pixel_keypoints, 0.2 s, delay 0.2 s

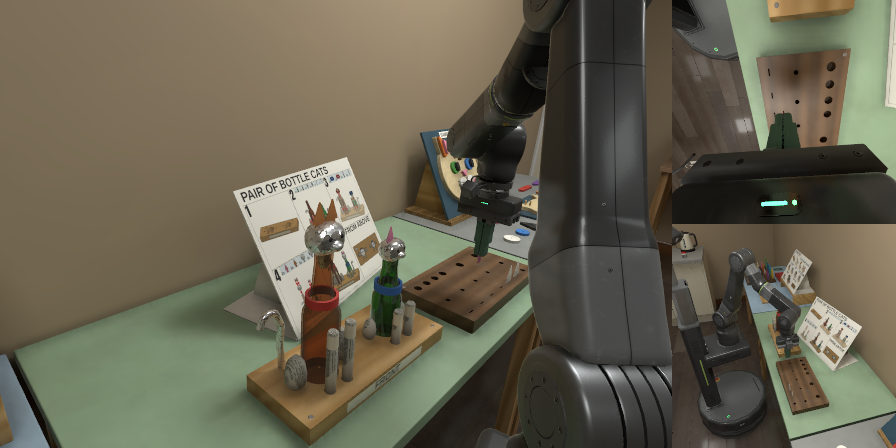R 303 53 866, -5 93 35, -73 -28 63, 0. Base. Camera 483, 5 -94 -35

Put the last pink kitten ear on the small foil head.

R627420421622513424612508425 B500500500
